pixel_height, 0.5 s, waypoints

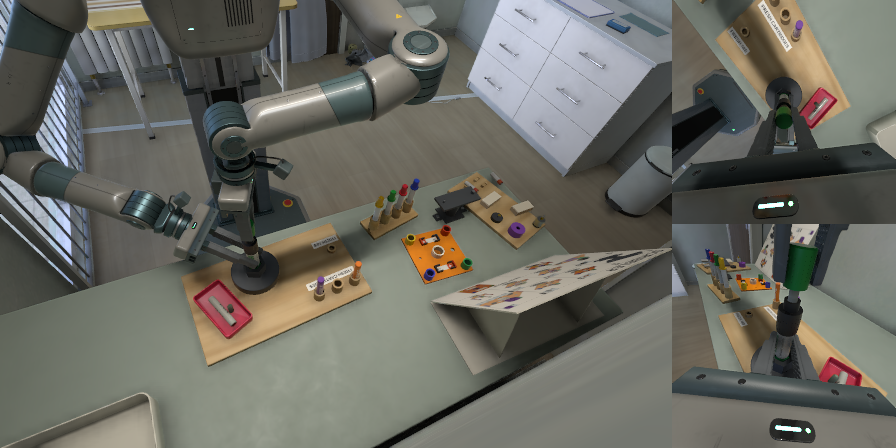R -131 753 454, 90 41 -17, -18 0 -98, 25. L -134 638 454, 0 100 0, 0 0 -100, 28. Base. Camera 847, 7 80 60, 100 -8 0

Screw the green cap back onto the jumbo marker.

R254256094500500500475 L247229203500500500490 B500500500
